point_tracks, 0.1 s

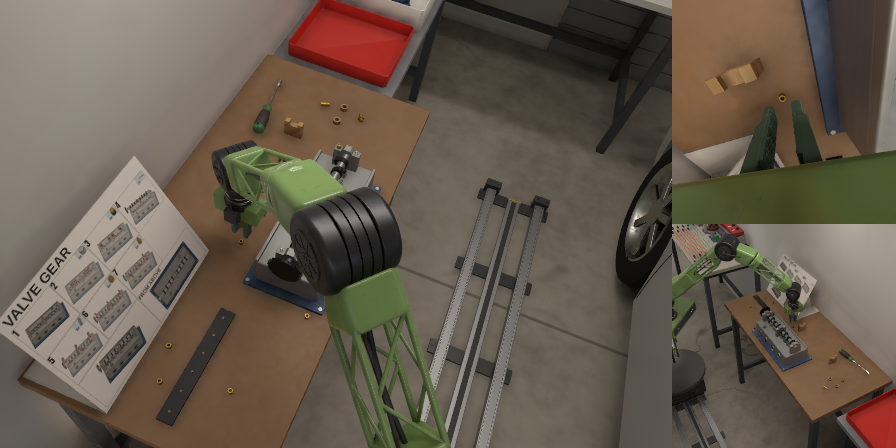R -223 21 1391, -10 58 81, 89 41 -18, 20. Base. Camera 1205, 11 -58 -81
0: (239.3, 200.9, 1.294)
1: (233.5, 228.3, 1.395)
2: (248.1, 235.4, 1.387)
base: (0.000, 0.000, 0.000)

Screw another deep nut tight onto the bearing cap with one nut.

0: (238.2, 202.6, 1.296)
1: (232.4, 230.0, 1.396)
2: (247.1, 236.8, 1.389)
